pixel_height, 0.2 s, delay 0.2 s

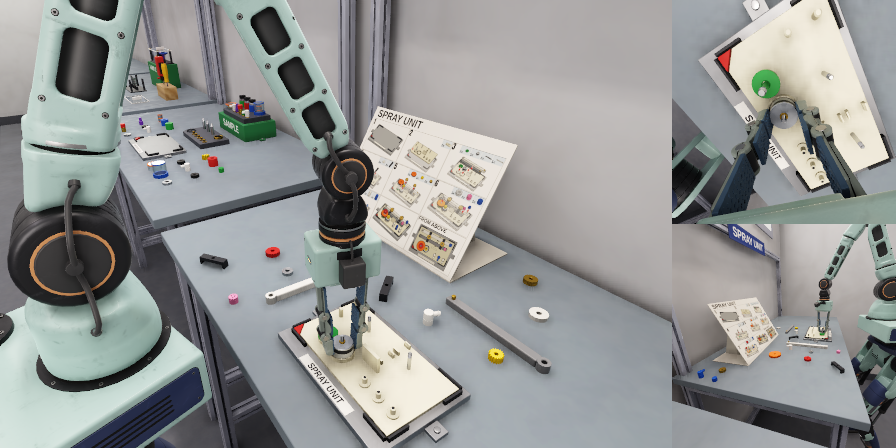R 4 470 510, 0 100 0, 95 0 32, 33. Base. Camera 525, -1 47 88, 100 1 0

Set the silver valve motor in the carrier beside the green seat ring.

R341339048500500500467
